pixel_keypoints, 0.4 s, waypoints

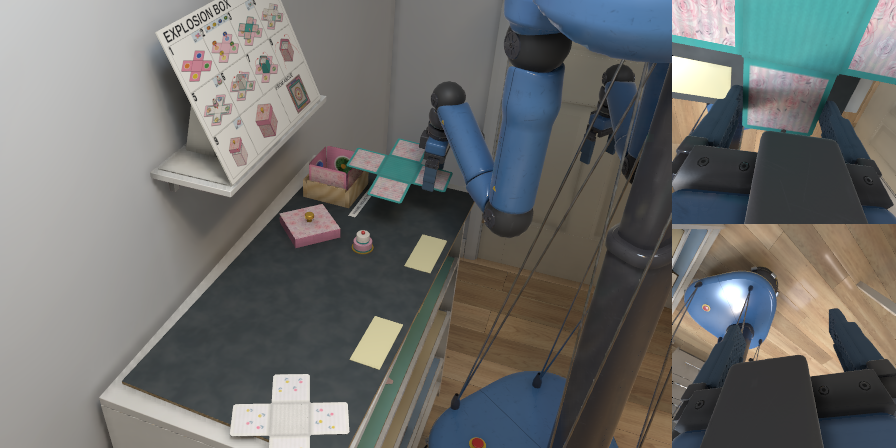R 733 -197 1874, -1 82 58, 84 -30 44, 94. L 245 -124 1681, -5 74 68, 36 -62 70, 87. Base. Camera 1881, 1 -82 -58

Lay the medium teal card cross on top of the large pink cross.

R769336500 L572349511571392509558423514 B500500500
